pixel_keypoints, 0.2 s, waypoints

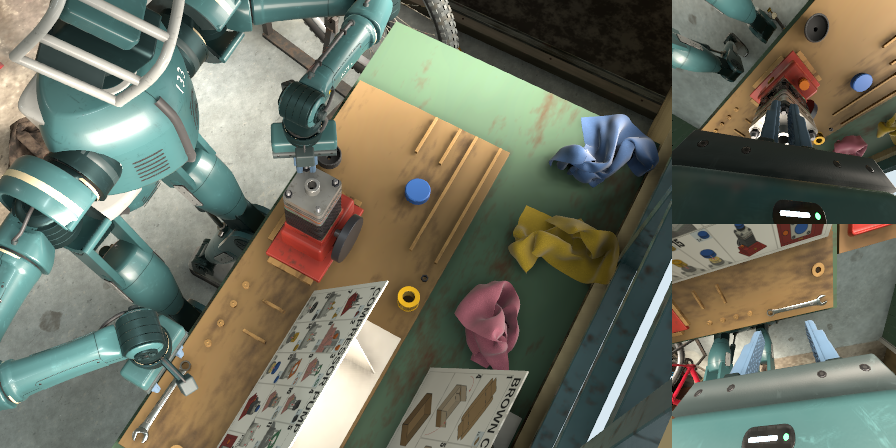R -284 241 1516, 0 39 92, -51 79 -34, 58. L -55 -107 1654, 0 41 91, 100 -6 2, 12. Base. Camera 1696, -1 -40 -91

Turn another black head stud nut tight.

R316685500 L467362500474412499463410500 B500500500
